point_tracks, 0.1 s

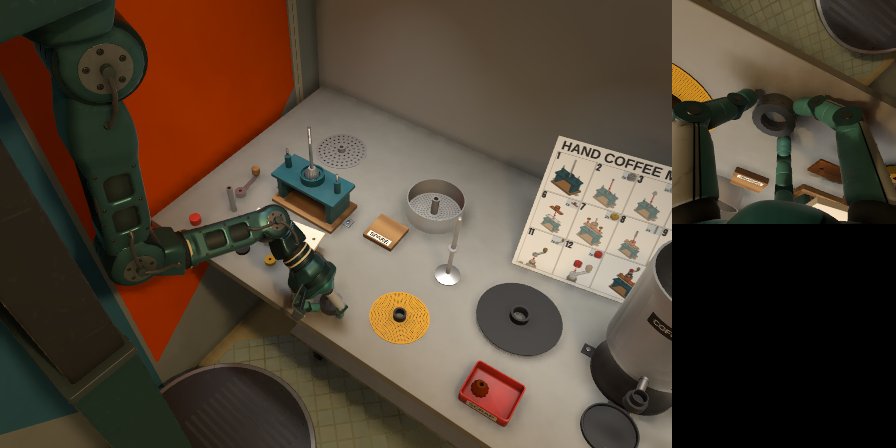R -24 168 1190, 23 59 77, -71 -44 55, 51, tips 0 -41 152, 18 10 152, -35 20 153. Base. Camera 1774, -2 -66 -75
0: (309.4, 272.0, 1.098)
1: (335.9, 310.3, 1.171)
2: (312.5, 293.1, 1.210)
3: (0.000, -0.041, 0.152)
4: (0.018, 0.010, 0.152)
5: (-0.035, 0.020, 0.153)
base: (0.000, 0.000, 0.000)

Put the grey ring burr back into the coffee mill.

0: (309.5, 272.2, 1.099)
1: (335.1, 309.7, 1.173)
2: (313.6, 293.9, 1.209)
3: (0.000, -0.036, 0.152)
4: (0.019, 0.011, 0.152)
5: (-0.030, 0.017, 0.153)
